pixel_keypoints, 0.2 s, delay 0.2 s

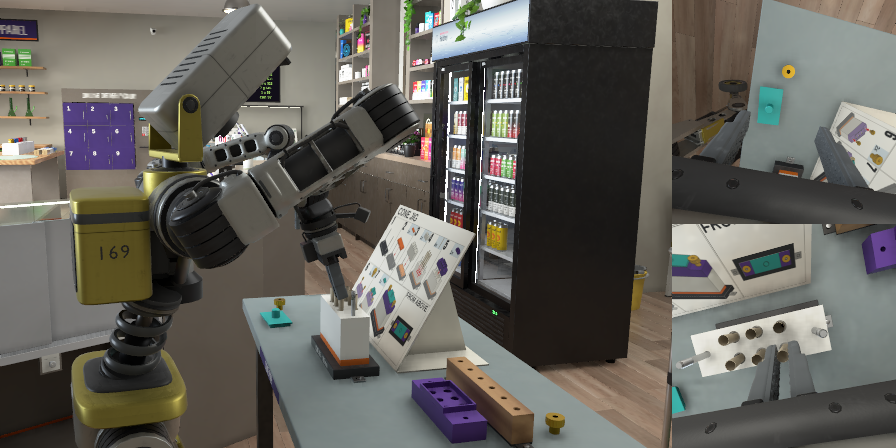R 8 129 1261, 29 94 21, 23 14 -96, 11. L -134 1 1583, -1 99 16, 97 -3 24, 72. Base. Camera 479, 1 -99 -16

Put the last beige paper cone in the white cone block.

R485523502501607500504613504 L444425500
